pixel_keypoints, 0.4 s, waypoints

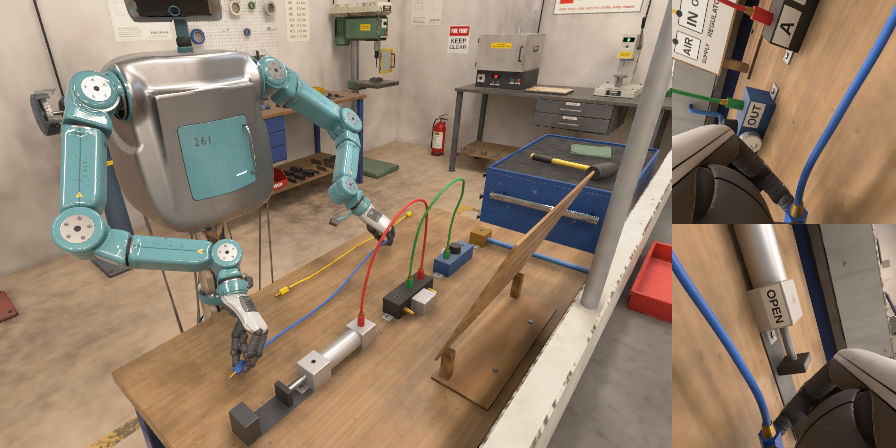R -193 285 837, -24 97 -2, 80 18 -57, 4, tips 15 33 124, 16 60 124, 7 45 62. L 157 55 1292, 30 61 74, -81 -24 53, 4, tips 15 -33 125, 16 -59 126, 7 -45 63. Base. Camera 653, -2 -90 -44

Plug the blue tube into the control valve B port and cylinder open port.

R401619459396697497401702500t500507498i501493498m500500500 L547476503548523485552525488t500486496i502512496m500500500 B500500500
